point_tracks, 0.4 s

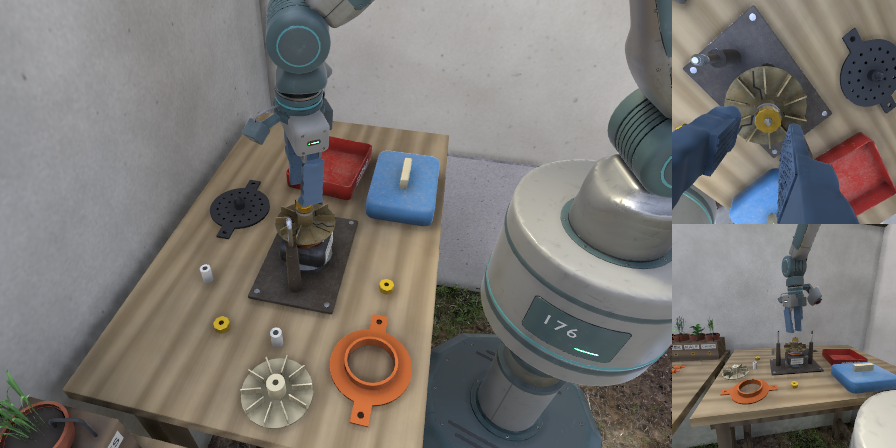R -57 -73 711, -5 62 78, -37 -74 57, 38. Base. Camera 620, 0 -72 -69
0: (298.4, 117.3, 0.618)
1: (305.7, 190.0, 0.695)
2: (294.1, 165.7, 0.728)
base: (0.000, 0.000, 0.000)

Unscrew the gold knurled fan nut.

0: (299.4, 139.0, 0.645)
1: (305.9, 206.3, 0.723)
2: (295.3, 181.9, 0.756)
